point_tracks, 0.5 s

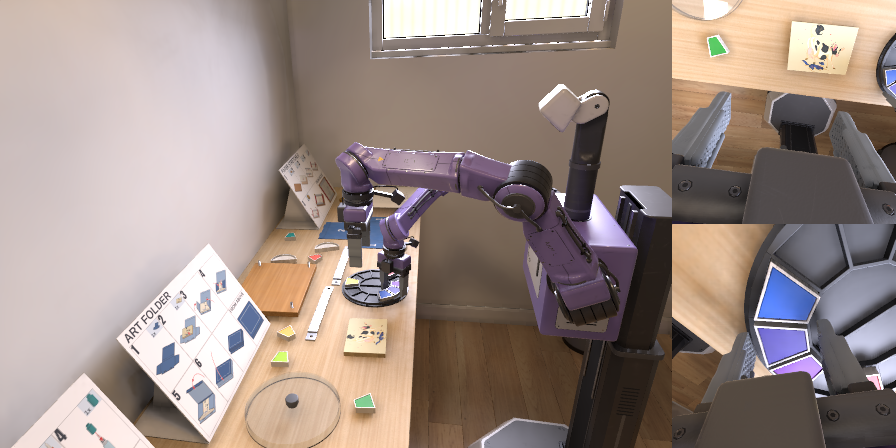R 182 204 1458, 4 91 40, -76 -23 61, 60. L 56 63 1074, 5 91 41, 23 -41 88, 94. Base. Camera 816, -6 -91 -41
0: (393.1, 253.8, 1.409)
1: (403.5, 291.7, 1.434)
2: (382.5, 283.7, 1.482)
10: (357.4, 202.0, 1.025)
11: (363.5, 239.3, 1.125)
12: (354.4, 261.9, 1.024)
base: (0.000, 0.000, 0.000)

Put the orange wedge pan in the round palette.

0: (393.4, 233.6, 1.409)
1: (404.1, 271.7, 1.433)
2: (382.9, 264.5, 1.481)
10: (357.5, 202.0, 1.025)
11: (363.6, 239.2, 1.124)
12: (354.5, 261.9, 1.024)
